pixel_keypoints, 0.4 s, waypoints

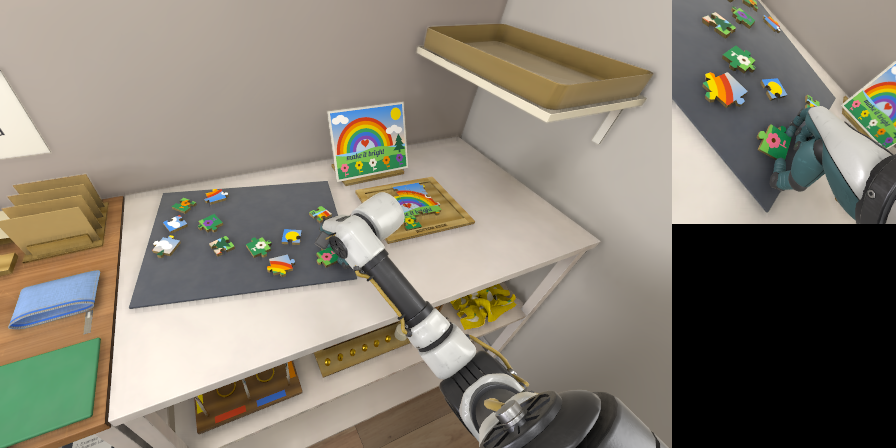R -2 74 763, -5 73 68, -52 -60 61, 23, tips 16 20 107, 17 73 107, 6 43 66, -10 40 58, -21 39 53. Base. Head -35 38. Camera 579, 5 -73 -68

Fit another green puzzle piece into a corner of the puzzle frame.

R509469479507536486502524477t501513496i502488496m500501497r500501498l500502498 B500500500
